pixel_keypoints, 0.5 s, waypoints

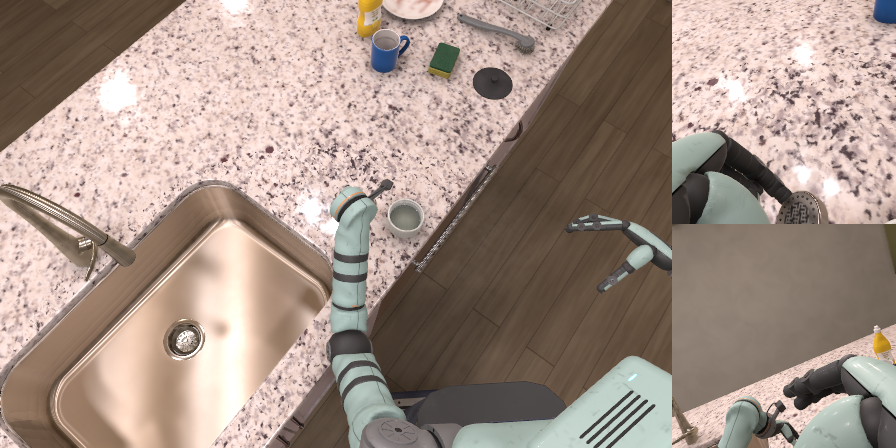R 384 50 783, -89 39 24, -31 -90 31, 81, tips 13 -10 103, 18 89 104, 3 90 105. L 72 -47 1192, 54 22 81, 66 50 -57, 19, tips 12 -17 104, 12 -60 105, 5 -38 53. Camera 1190, 0 -40 -92

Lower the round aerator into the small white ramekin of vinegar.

R832502500766593500736503500 L578440518575480533567471520t502480495i503520494m500500501
